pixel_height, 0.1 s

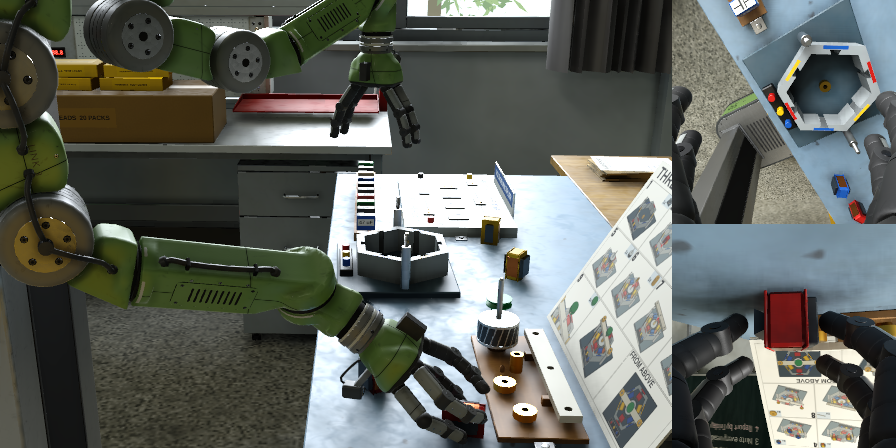R 162 540 864, 80 57 -18, 22 0 98, 50, tips 18 -33 147, 18 33 147, -18 33 147, -18 -33 147. L 71 333 1457, 0 100 0, 86 0 -50, 126, tips 18 74 147, 18 -74 147, -18 -74 147, -18 74 147. Base. Camera 574, 0 33 94, 100 0 0

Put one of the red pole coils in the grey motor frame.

R467408034500500500486t500509500i500491500m500492500r500508500 L374133241 B500500500
